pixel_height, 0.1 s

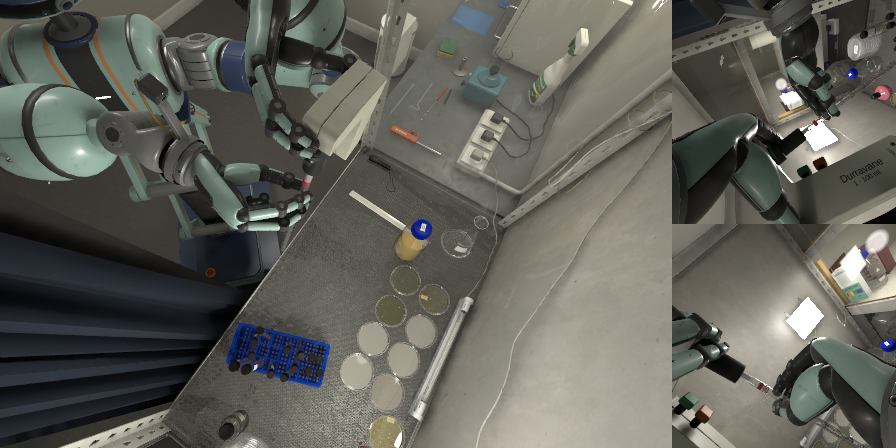R -30 366 198, 95 23 21, 20 8 -98, 3, tips 15 37 124, 23 54 125, 6 55 125, -10 43 56. L 11 260 240, 83 30 -47, 51 -5 86, 96, tips 18 24 118, 22 -105 125, 5 -106 126, -11 -107 121. Camera 945, 4 92 39, 100 -5 0

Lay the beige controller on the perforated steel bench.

R301190587500500500497t503515495i498491496m499494497r500500500 L334111685500500500500t493474506i498532504m501522501r501512502
